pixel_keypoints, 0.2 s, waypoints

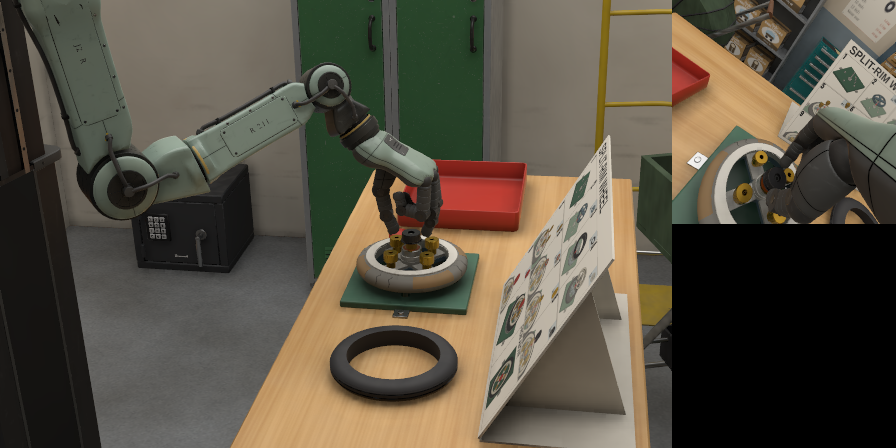R 118 1 1708, 5 91 41, 96 6 -26, 19, tips 19 30 149, 19 84 151, 8 52 90, -13 49 80. Camera 804, -5 -91 -41

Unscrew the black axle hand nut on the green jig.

R570395500561499500582501500t500500500i499500500m500500500r500500500
